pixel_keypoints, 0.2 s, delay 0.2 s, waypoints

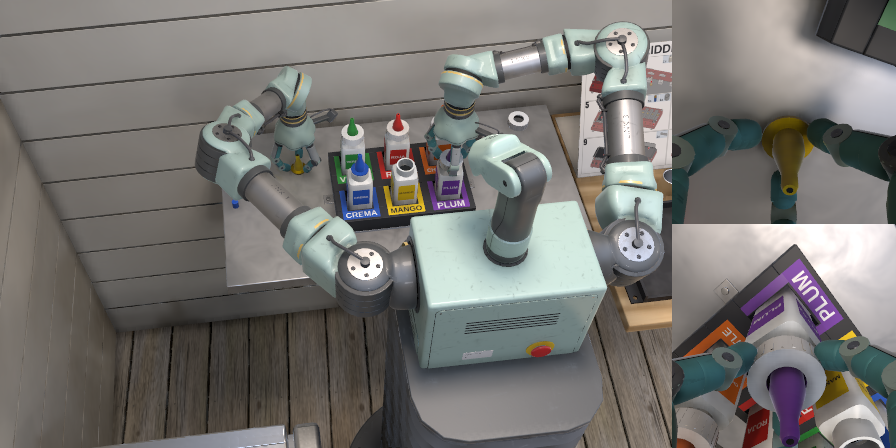R 242 -137 1743, 2 58 82, -89 39 -25, 40, tips 0 -27 146, 25 15 146, -24 15 146. L -88 -141 1909, 2 58 82, 82 46 -35, 34, tips 0 26 147, 21 -12 146, -22 -13 147. Base. Camera 1497, -2 -58 -81

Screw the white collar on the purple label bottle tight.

R619343500625403494603399506t500527486i466480478m533479478 L458354500471415499450398500t500500500i500500500m500500500 B500500500
